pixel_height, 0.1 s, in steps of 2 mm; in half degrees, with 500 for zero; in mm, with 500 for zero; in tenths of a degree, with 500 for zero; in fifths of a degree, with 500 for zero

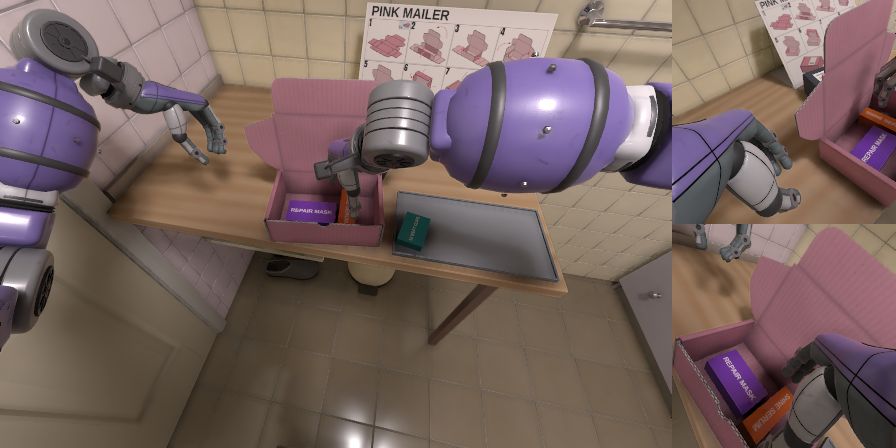R 15 360 345, 0 100 1, -33 -1 94, 78, tips 15 0 125, 21 93 126, 4 93 125, -13 94 122. L -232 326 417, 26 94 -24, -48 -9 -88, 24, tips 15 -28 124, 21 -66 125, 4 -67 125, -13 -67 121. Base. Head 7 53. Camera 1286, 0 79 61, 100 0 0

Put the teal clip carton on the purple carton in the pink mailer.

R364195462499482500499t500501500i500499500m500499500r500500500 L210151480500500500501t500500500i501500500m500501500r500500500 B500500500
